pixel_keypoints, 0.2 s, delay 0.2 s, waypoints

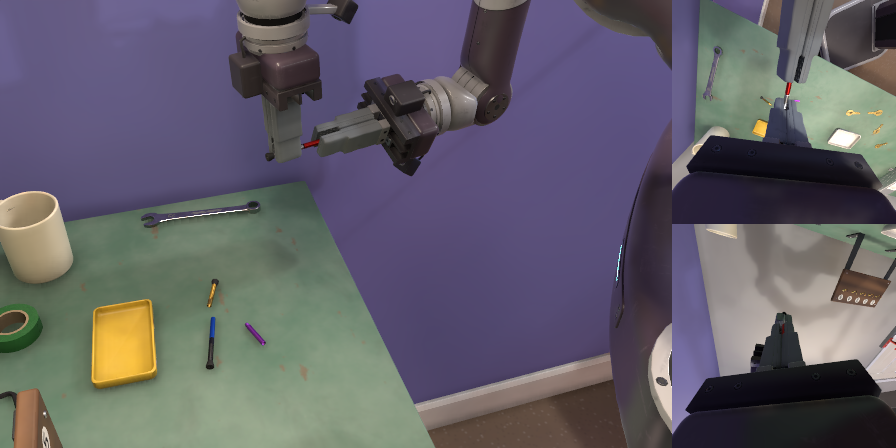R -11 -96 771, -86 31 -40, 47 79 -40, 5. L -56 -85 746, 3 77 64, 51 54 -67, 5. Camera 614, 1 -78 -62

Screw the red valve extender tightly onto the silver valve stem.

R575335500484369503493378496 L439229499452388501444376497
